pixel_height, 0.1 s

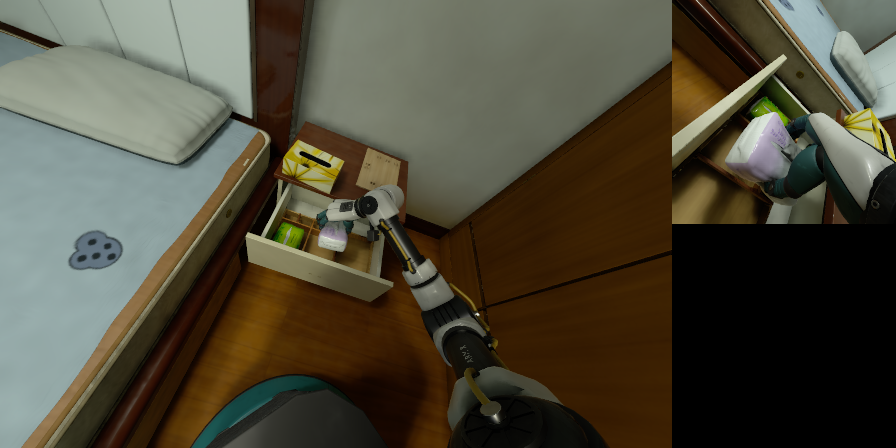R 157 599 394, 8 99 8, -98 7 16, 64, tips 15 4 125, 24 82 126, 7 84 125, -10 43 56, -22 42 51. Base. Head -33 31. Camera 766, 22 80 55, 96 -26 0

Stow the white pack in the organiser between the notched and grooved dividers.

R325236125502506506485t500510501i500496500m500494499r500500500l501499501 B500500500
